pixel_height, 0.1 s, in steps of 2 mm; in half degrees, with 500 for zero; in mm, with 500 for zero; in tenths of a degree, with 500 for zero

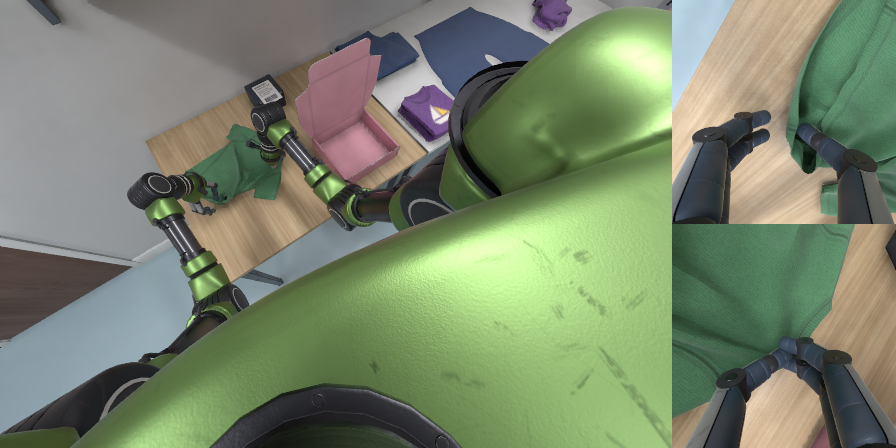R -224 741 512, -9 91 41, 20 -39 90, 0, tips 0 0 143, 12 3 145, -12 2 145. L -434 727 316, 0 100 0, 32 0 95, 30, tips 0 24 145, 12 -23 147, -12 -23 147. Base. Camera 1560, 0 95 31, 100 0 0

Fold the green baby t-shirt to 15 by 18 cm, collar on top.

R277157409t500518489i500485492m500484491 L212203413500500500499t500500500i500501500m500500500 B500500500
